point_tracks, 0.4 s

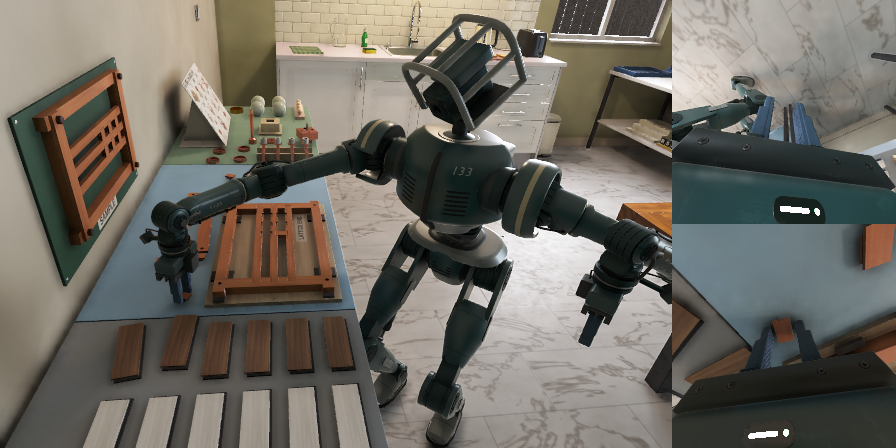R -369 166 1059, -5 87 50, 20 -48 85, 32. L 482 209 840, -5 86 50, -66 35 -67, 28. Base. Camera 712, 5 -86 -50
0: (174.9, 250.3, 1.000)
1: (176.0, 298.8, 1.037)
2: (186.9, 285.5, 1.082)
10: (610.5, 282.7, 0.779)
11: (584.4, 339.4, 0.824)
12: (591.3, 326.5, 0.855)
base: (0.000, 0.000, 0.000)

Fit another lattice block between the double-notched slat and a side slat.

0: (175.1, 251.5, 1.001)
1: (178.3, 297.2, 1.047)
2: (185.0, 289.0, 1.074)
